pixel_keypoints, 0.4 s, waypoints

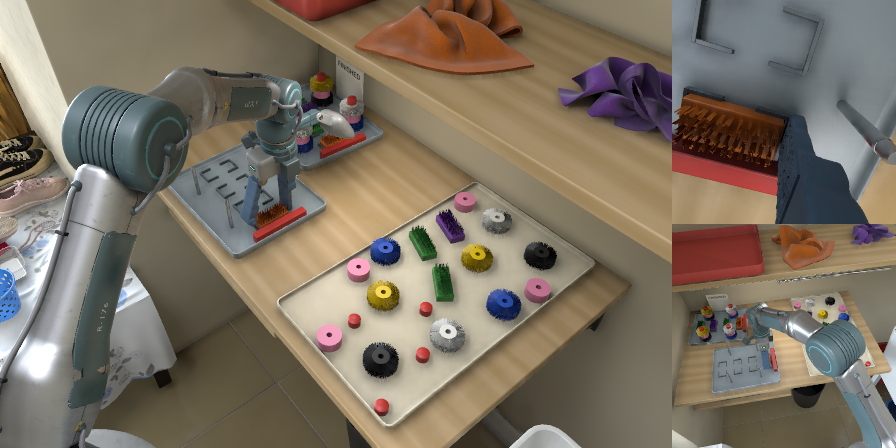R -106 -42 1160, 0 70 72, 77 -46 44, 74. Base. Camera 816, -1 -71 -70

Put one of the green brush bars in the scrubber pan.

R472384471461477465493441473 B500500500
